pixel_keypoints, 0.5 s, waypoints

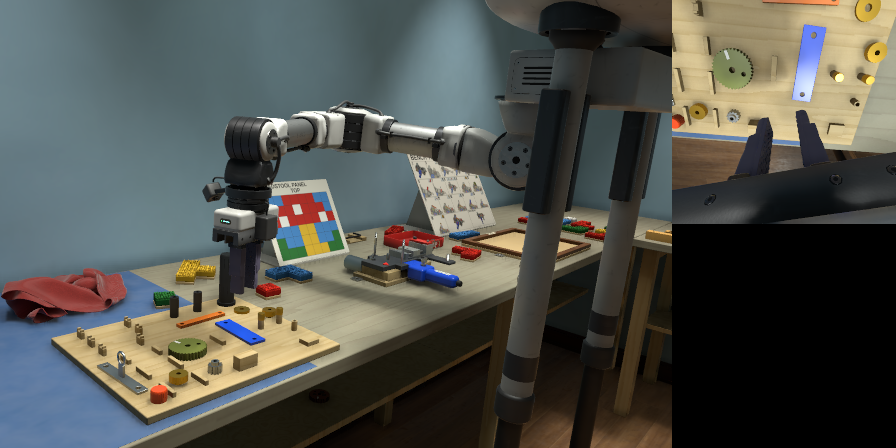R -144 93 871, -8 98 19, 42 -14 90, 26. Base. Camera 397, 7 -98 -20

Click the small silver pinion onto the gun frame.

R384512398374643398388627406 B500500500
